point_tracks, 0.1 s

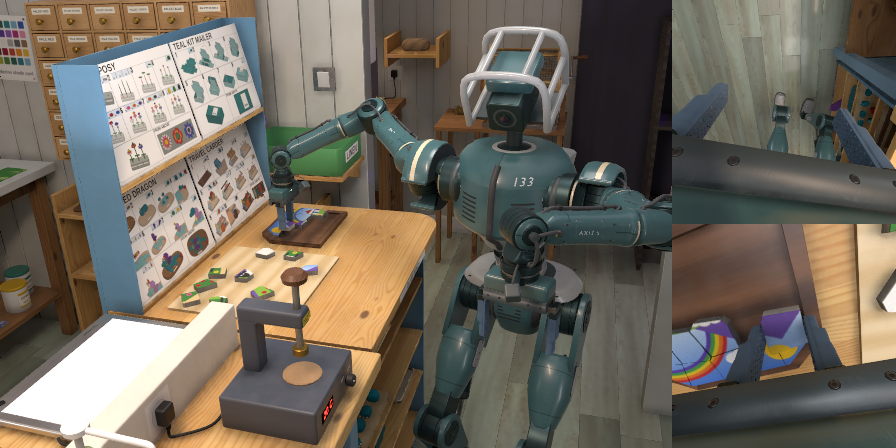R -153 -6 2144, 5 92 39, -39 38 -84, 41. L 316 198 1220, 5 92 39, -82 -18 54, 110. Base. Camera 886, -5 -92 -39
0: (282.3, 184.3, 2.097)
1: (289.9, 217.2, 2.170)
2: (281.0, 224.7, 2.119)
10: (518.8, 275.2, 1.173)
11: (480.7, 326.3, 1.255)
12: (552.0, 346.6, 1.184)
base: (0.000, 0.000, 0.000)

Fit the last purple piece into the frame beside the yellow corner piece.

0: (283.1, 186.5, 2.099)
1: (290.5, 219.4, 2.171)
2: (281.9, 226.7, 2.122)
10: (518.8, 275.2, 1.173)
11: (480.7, 326.4, 1.255)
12: (552.0, 346.6, 1.184)
